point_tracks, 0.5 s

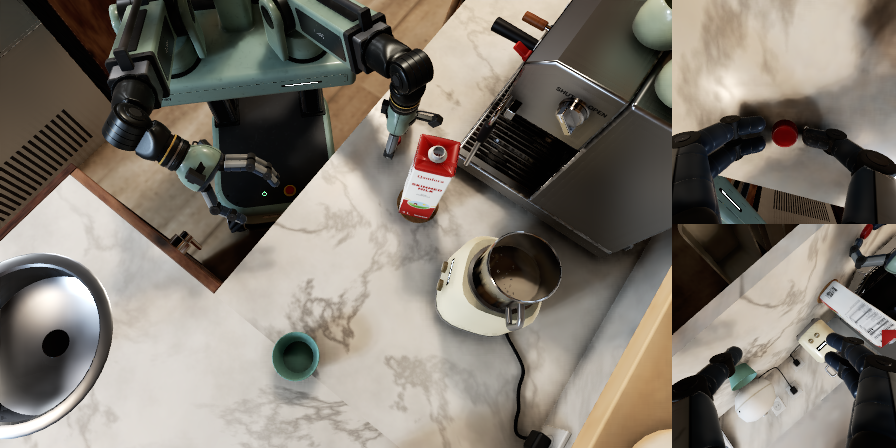R -153 -49 831, 77 45 45, 62 -67 -41, 93, tips 0 -56 146, 12 54 147, -12 54 147. L 134 -191 1003, 1 31 95, -34 89 -29, 35, tips 0 27 130, 12 -26 131, -12 -26 131. Camera 894, -1 -32 -95
0: (195.7, 164.5, 0.777)
1: (238.0, 216.8, 0.854)
2: (270.8, 175.6, 0.808)
3: (0.000, -0.056, 0.146)
4: (0.012, 0.054, 0.147)
5: (-0.012, 0.054, 0.147)
10: (401.0, 110.0, 0.889)
11: (390.3, 149.5, 0.995)
12: (397.7, 129.1, 1.011)
13: (0.000, 0.027, 0.130)
14: (0.012, -0.026, 0.131)
15: (-0.012, -0.026, 0.131)

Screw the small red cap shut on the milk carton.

0: (195.7, 164.6, 0.777)
1: (238.0, 217.0, 0.854)
2: (270.9, 175.6, 0.808)
4: (0.012, 0.054, 0.146)
5: (-0.012, 0.054, 0.146)
10: (401.0, 110.6, 0.891)
11: (391.3, 147.2, 0.999)
12: (396.7, 132.2, 1.011)
13: (0.000, 0.022, 0.130)
14: (0.012, -0.016, 0.131)
15: (-0.012, -0.016, 0.131)
